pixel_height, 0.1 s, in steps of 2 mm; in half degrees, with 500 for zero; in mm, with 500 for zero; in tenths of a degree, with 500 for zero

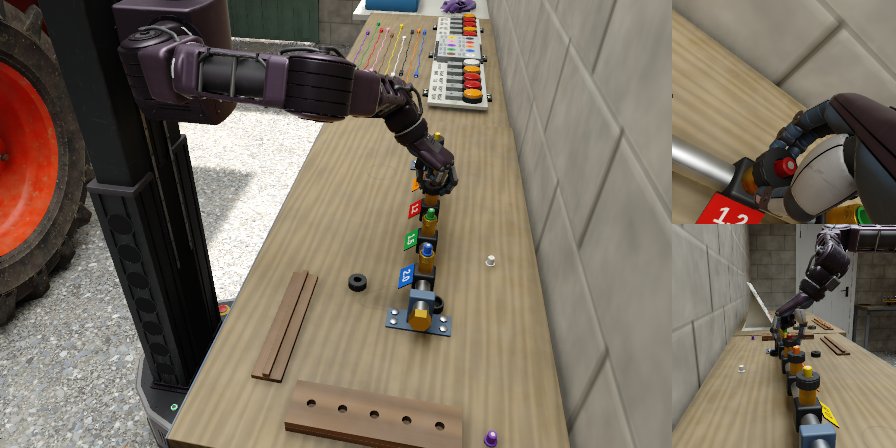R 197 544 857, -1 100 1, 93 1 -36, 27, tips 13 19 104, 20 58 105, 6 59 105, -8 34 48, -18 34 44. Base. Camera 1495, 0 60 80, 100 0 0

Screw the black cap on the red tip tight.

R432186475499561500485t502511498i499493499m500494498r500501499l500501499 B500500500
